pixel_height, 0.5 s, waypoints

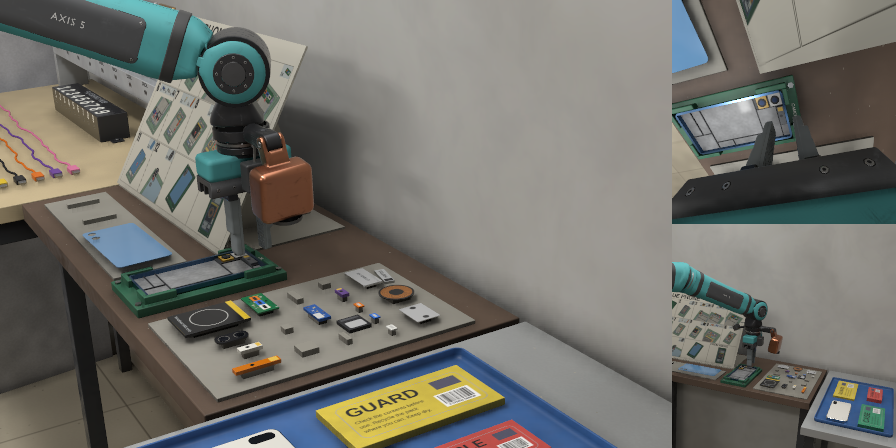R -134 459 1224, 0 100 0, 88 0 48, 26. Camera 504, -2 34 94, 100 6 0

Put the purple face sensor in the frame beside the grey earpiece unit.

R321257052500501500500
